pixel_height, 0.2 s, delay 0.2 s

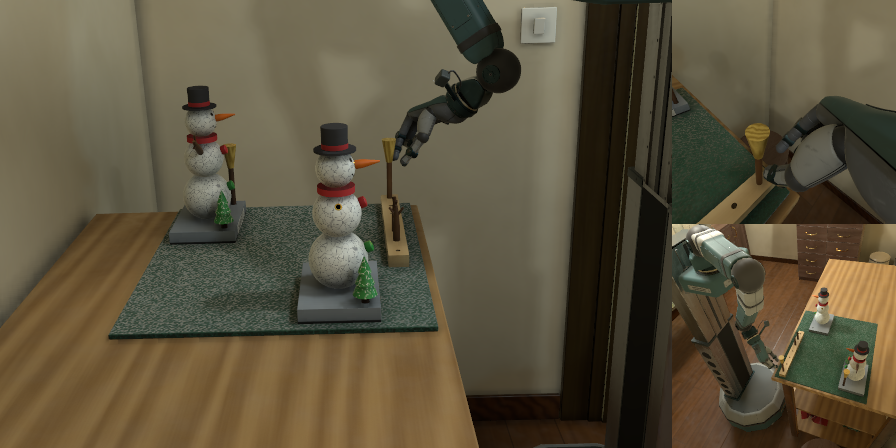R 107 412 1500, -53 82 -22, -38 0 93, 10, tips 15 29 125, 16 65 126, 6 44 74. Base. Camera 517, -1 34 94, 100 3 0

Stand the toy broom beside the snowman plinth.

R390176068500494500500t500499500i500500500m500500500 B500500500
